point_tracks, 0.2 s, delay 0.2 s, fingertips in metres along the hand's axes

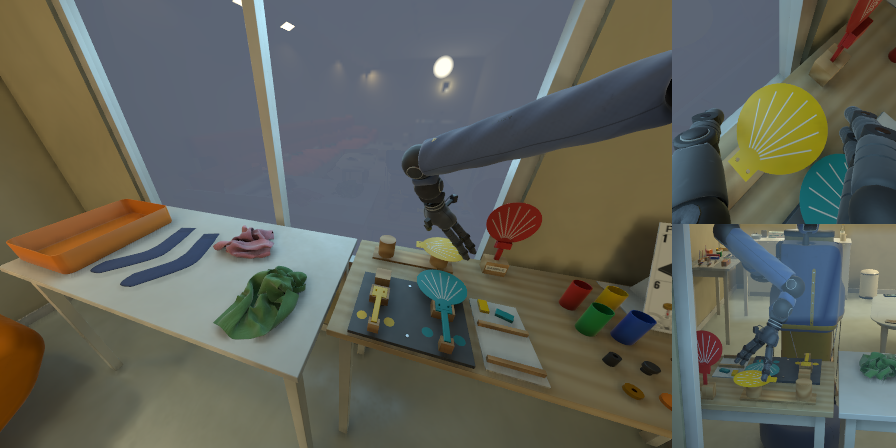R 401 53 811, 50 62 61, 41 45 -79, 152, tips 0 -92 177, 15 90 178, -15 91 178. Camera 579, 0 -87 -50
0: (438.4, 216.7, 0.739)
1: (428.3, 226.6, 0.880)
2: (466.6, 250.7, 0.743)
3 thumb: (0.000, -0.092, 0.177)
4 index: (0.015, 0.090, 0.178)
5 middle: (-0.015, 0.091, 0.178)

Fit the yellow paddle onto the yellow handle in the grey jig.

0: (436.5, 223.5, 0.754)
1: (426.8, 232.2, 0.895)
2: (464.0, 256.8, 0.758)
